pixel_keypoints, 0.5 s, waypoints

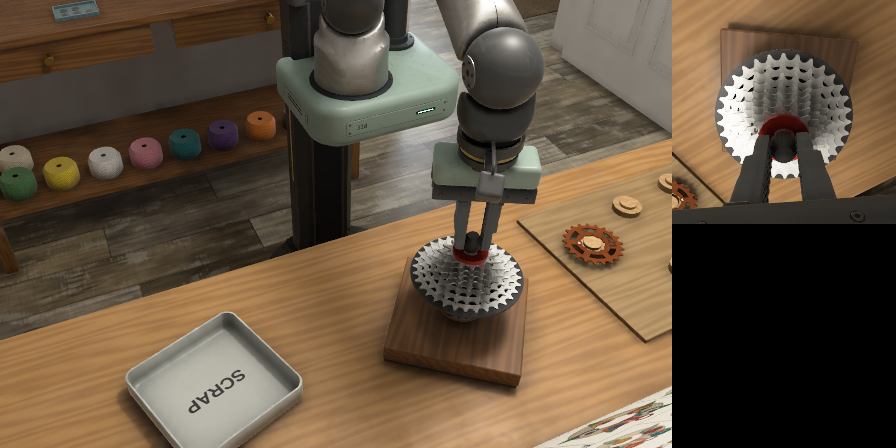R 163 16 810, 0 75 67, -100 -5 6, 19. Base. Camera 711, 0 -75 -66

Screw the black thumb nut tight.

R648397499638528492630511506
